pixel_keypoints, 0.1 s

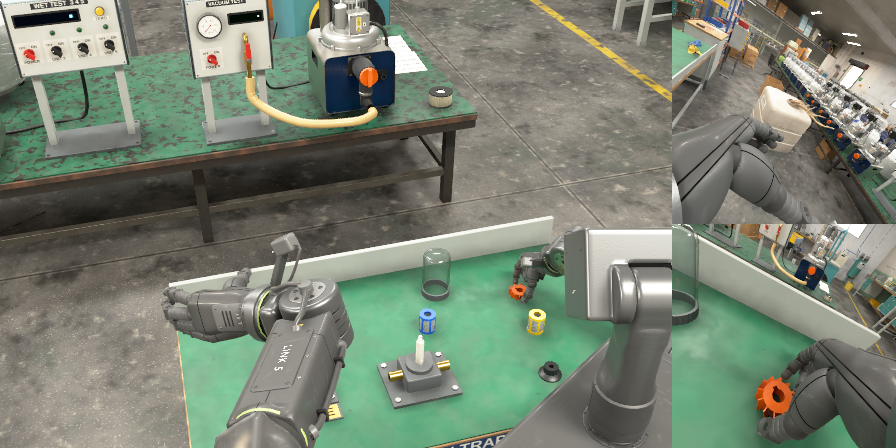R 384 135 1604, -21 81 54, -10 -57 82, 32, tips 13 8 105, 13 69 105, 5 37 63, -9 34 55, -18 33 50. L -161 76 967, -26 -23 94, 94 -27 20, 81, tips 13 10 103, 18 -89 104, 3 -89 105, -11 -90 102, -24 -88 86. Base. Camera 1058, -3 -82 -57

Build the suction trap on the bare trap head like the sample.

R702526500684602505679588495t500510500i500489500m500500500r500500500l500500500 L383638500410572500333606500 B500500500
